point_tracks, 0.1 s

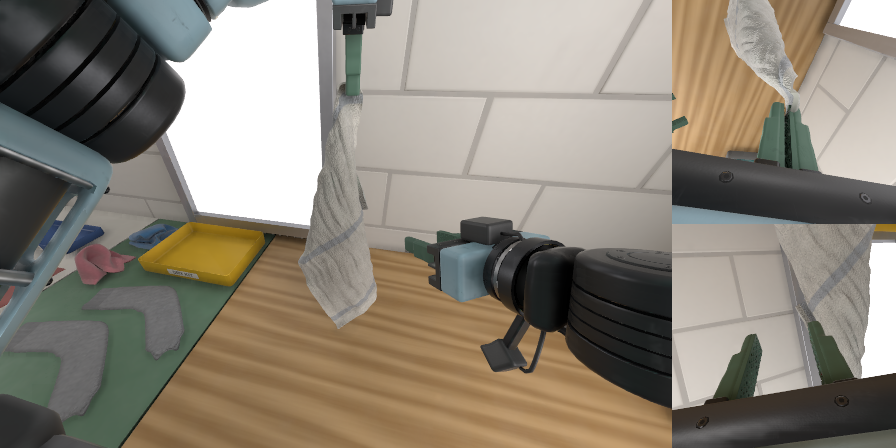R 138 26 333, -24 -14 96, -96 16 -22, 45. L 25 -211 338, 4 64 77, 5 -77 63, 2. Base. Head 12 34. Camera 1398, 0 -83 -56
0: (506.8, 267.6, 0.217)
1: (446.2, 237.0, 0.340)
2: (408.2, 244.5, 0.325)
10: (354.0, -38.4, 0.246)
11: (351.8, 80.9, 0.345)
12: (351.8, 86.5, 0.331)
base: (0.000, 0.000, 0.000)
head: (0.211, 0.595)

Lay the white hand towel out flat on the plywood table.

0: (495.2, 267.3, 0.212)
1: (439.2, 236.3, 0.334)
2: (399.9, 243.5, 0.321)
10: (353.6, -40.5, 0.245)
11: (350.9, 80.5, 0.343)
12: (352.8, 85.2, 0.330)
